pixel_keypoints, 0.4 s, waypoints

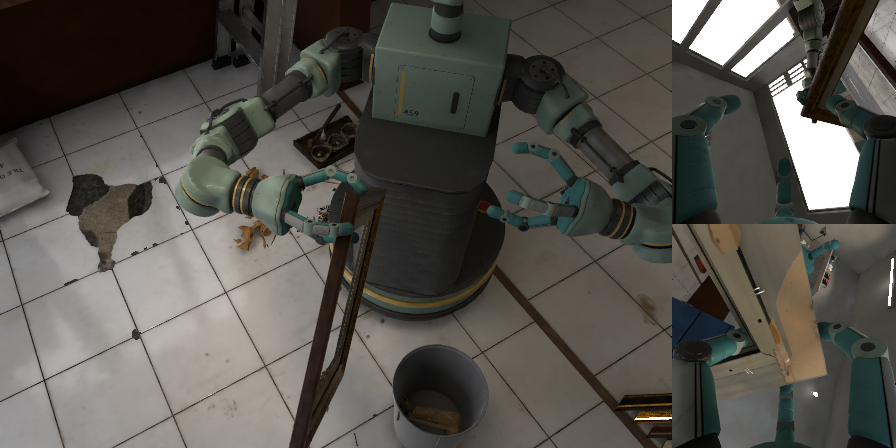R 22 -7 882, 96 22 -18, -2 -59 -80, 75, tips 0 -46 146, 43 20 146, -35 24 146. L 269 -58 911, -95 -31 5, -16 62 77, 107, tips 0 61 147, 54 -31 146, -53 -31 147. Camera 1713, -1 -59 -81

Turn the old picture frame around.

R435477484511528474504504473t500530492i458479482m536480484 L747457514657462514692360538t500501500i500499500m500500500
